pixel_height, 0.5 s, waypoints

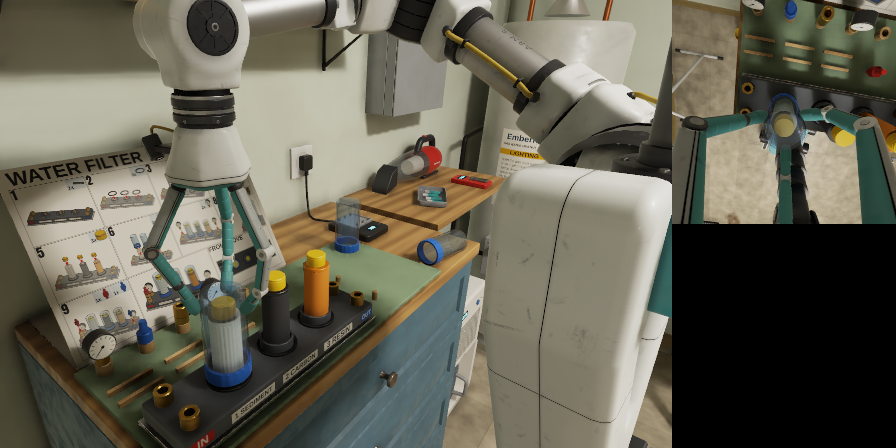R -128 274 434, 0 100 0, 85 0 53, 49, tips 0 -30 199, 27 14 199, -27 18 199. Base. Camera 433, 1 38 93, 100 -2 0

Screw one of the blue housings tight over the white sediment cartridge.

R222298158500654500485t500513497i481492495m517487495 B500500500
